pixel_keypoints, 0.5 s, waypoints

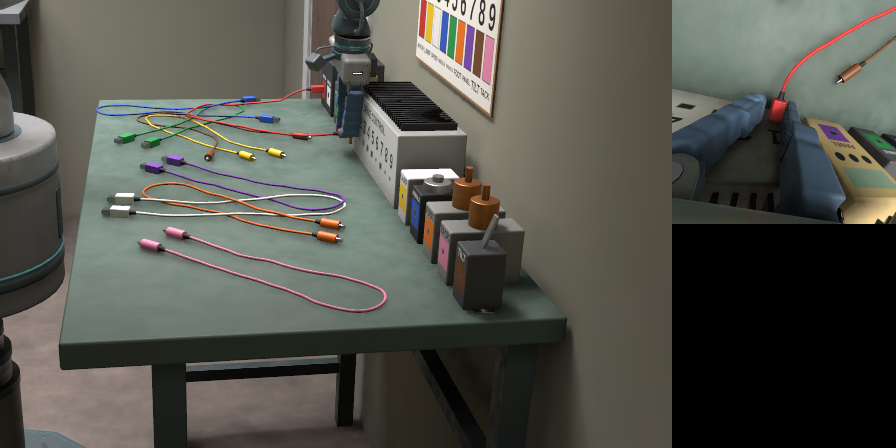R 18 -179 1759, -7 87 49, -18 -49 85, 24. Base. Camera 520, 4 -93 -36

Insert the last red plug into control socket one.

R509265502508365501503351501
